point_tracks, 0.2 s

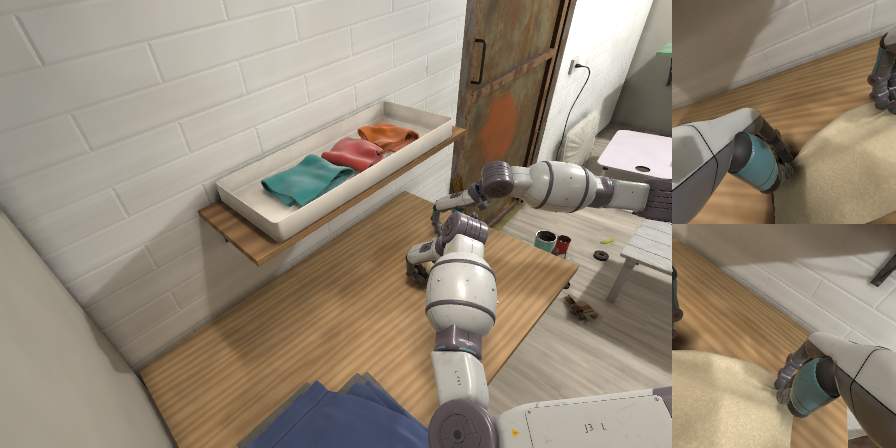R 364 28 1246, 2 82 57, -82 -31 49, 0, tips 22 53 151, 33 68 154, 5 69 153. L 273 157 1096, 26 74 62, 87 10 -49, 0, tips 24 -53 151, 32 -71 154, 6 -67 153. Base. Camera 844, -11 -78 -61
0: (449.3, 200.6, 1.178)
1: (446.8, 232.3, 1.241)
2: (441.1, 230.3, 1.251)
3: (0.022, 0.053, 0.151)
4: (0.033, 0.068, 0.154)
5: (0.005, 0.069, 0.153)
10: (423.1, 248.1, 1.021)
11: (431.3, 277.0, 1.091)
12: (424.5, 275.8, 1.101)
13: (0.024, -0.053, 0.151)
14: (0.032, -0.071, 0.154)
15: (0.006, -0.067, 0.153)
base: (0.000, 0.000, 0.000)

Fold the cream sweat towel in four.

0: (451.5, 200.1, 1.174)
1: (447.8, 231.9, 1.238)
2: (442.1, 229.8, 1.248)
3: (0.026, 0.078, 0.139)
4: (0.029, 0.049, 0.145)
5: (0.006, 0.061, 0.150)
10: (425.7, 246.6, 1.015)
11: (431.8, 275.6, 1.088)
12: (424.9, 274.1, 1.097)
13: (0.025, -0.077, 0.139)
14: (0.029, -0.050, 0.145)
15: (0.007, -0.060, 0.149)
